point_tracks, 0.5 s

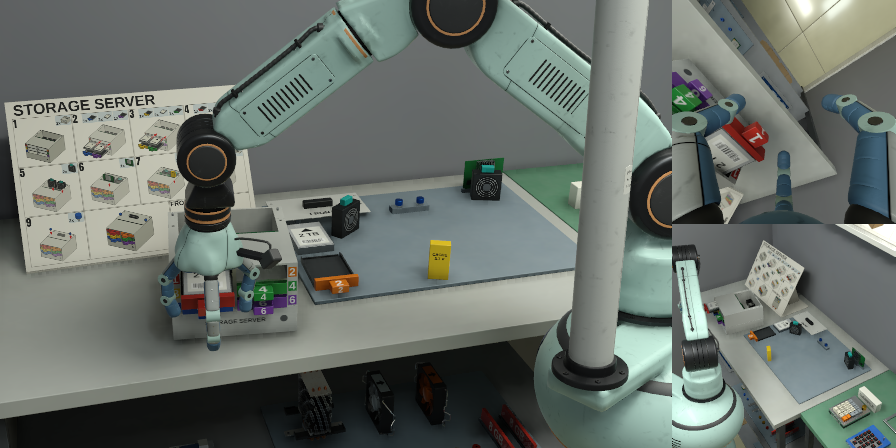R -173 128 1249, -4 88 48, -76 28 -58, 96, tips 0 -56 147, 48 27 146, -49 28 147. Base. Camera 763, 2 -90 -43
0: (207.6, 240.4, 1.192)
1: (244.4, 302.2, 1.283)
2: (173.5, 330.7, 1.216)
3: (0.000, -0.056, 0.147)
4: (0.048, 0.027, 0.146)
5: (-0.049, 0.028, 0.147)
base: (0.000, 0.000, 0.000)

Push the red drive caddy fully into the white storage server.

0: (240.9, 245.7, 1.192)
1: (278.6, 309.8, 1.277)
2: (203.5, 333.3, 1.221)
4: (0.049, 0.028, 0.146)
